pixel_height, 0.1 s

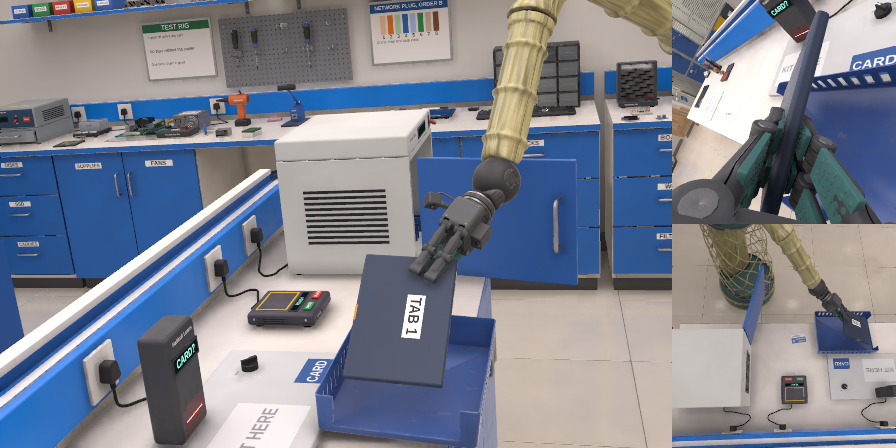R 109 490 1312, -64 50 -59, 9 81 58, 12. Camera 690, -3 28 96, 100 9 0

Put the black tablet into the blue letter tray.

R426289172493499502489
